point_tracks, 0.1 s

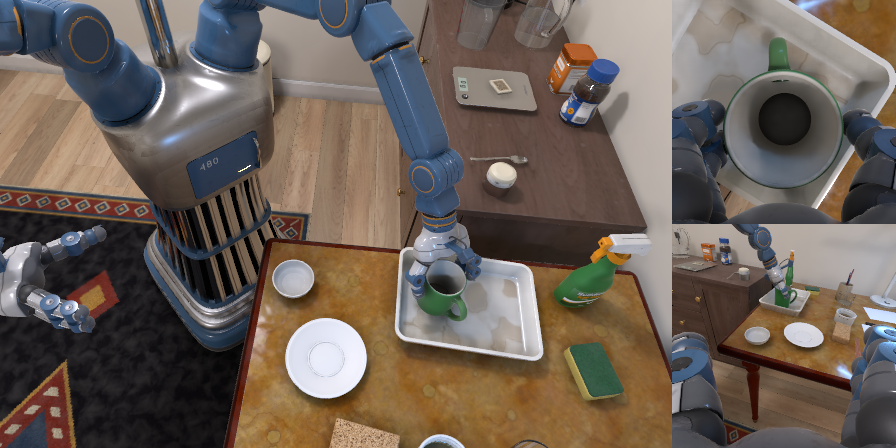R -359 72 627, 97 -4 25, 18 77 -61, 115, tips 0 -72 116, 15 70 117, -15 70 117. L 204 103 840, 16 87 46, -89 33 -31, 87, tips 0 56 116, 15 -54 117, -15 -54 117. Camera 1568, 6 -58 -81
0: (-15.1, 279.0, 0.597)
1: (90.3, 236.0, 0.667)
2: (74.6, 315.9, 0.586)
3: (0.000, -0.072, 0.116)
4: (0.015, 0.070, 0.117)
5: (-0.015, 0.070, 0.117)
10: (438.4, 221.8, 0.785)
11: (418.4, 287.2, 0.823)
12: (464.4, 266.8, 0.856)
13: (0.000, 0.056, 0.116)
14: (0.015, -0.054, 0.117)
15: (-0.015, -0.054, 0.117)

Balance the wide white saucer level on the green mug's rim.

10: (437.7, 221.7, 0.785)
11: (417.8, 287.1, 0.824)
12: (463.7, 266.8, 0.856)
13: (0.000, 0.055, 0.116)
15: (-0.015, -0.055, 0.117)
